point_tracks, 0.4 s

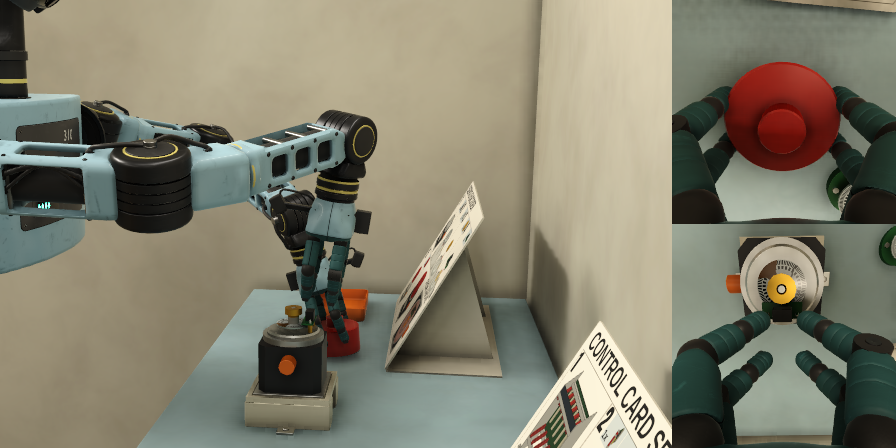R -21 93 1248, -15 97 20, 10 -19 98, 19, tips 19 -18 131, 19 18 131, -19 18 131, -19 -18 131. L -4 188 1543, 30 94 17, -4 19 -98, 67, tips 20 40 131, 19 -43 131, -19 -42 131, -19 39 131. Base. Camera 513, 1 -98 -19
0: (333.1, 206.8, 1.224)
1: (318.6, 292.3, 1.229)
2: (321.9, 285.1, 1.267)
3: (0.019, -0.018, 0.131)
4: (0.019, 0.018, 0.131)
5: (-0.019, 0.018, 0.131)
6: (-0.019, -0.018, 0.131)
10: (312.2, 266.5, 1.522)
11: (331.7, 337.9, 1.500)
12: (333.8, 322.5, 1.585)
13: (0.020, 0.040, 0.131)
14: (0.019, -0.043, 0.131)
15: (-0.019, -0.042, 0.131)
16: (-0.019, 0.039, 0.131)
base: (0.000, 0.000, 0.000)

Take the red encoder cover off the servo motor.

0: (332.9, 206.8, 1.223)
1: (318.5, 292.3, 1.228)
2: (321.8, 285.1, 1.266)
4: (0.019, 0.017, 0.131)
5: (-0.019, 0.017, 0.131)
6: (-0.019, -0.017, 0.131)
10: (311.7, 270.3, 1.523)
11: (331.5, 340.2, 1.508)
12: (333.3, 327.4, 1.579)
13: (0.019, 0.001, 0.118)
14: (0.021, 0.016, 0.106)
15: (-0.017, 0.016, 0.105)
16: (-0.017, -0.015, 0.107)
